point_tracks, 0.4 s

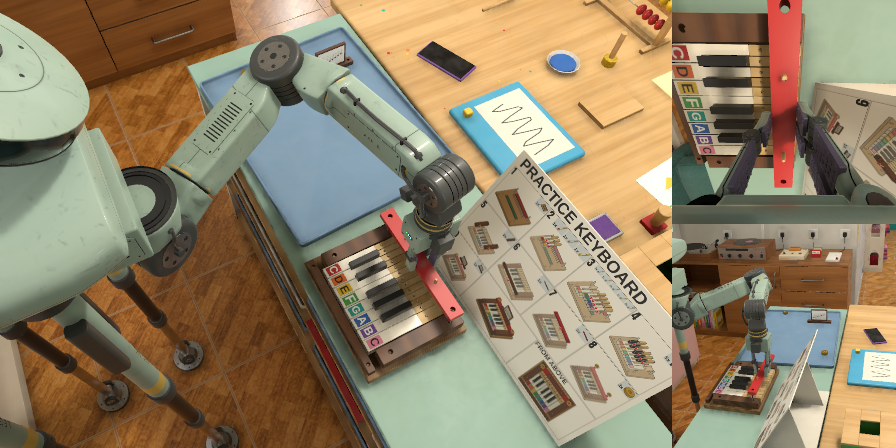R 159 64 1021, 0 51 86, 88 -40 24, 29. Base. Camera 1012, 0 -51 -86
0: (429.7, 224.7, 0.917)
1: (408.7, 262.4, 1.015)
2: (430.9, 251.5, 1.027)
base: (0.000, 0.000, 0.000)

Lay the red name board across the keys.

0: (430.3, 227.9, 0.918)
1: (415.9, 262.2, 1.019)
2: (425.0, 257.8, 1.024)
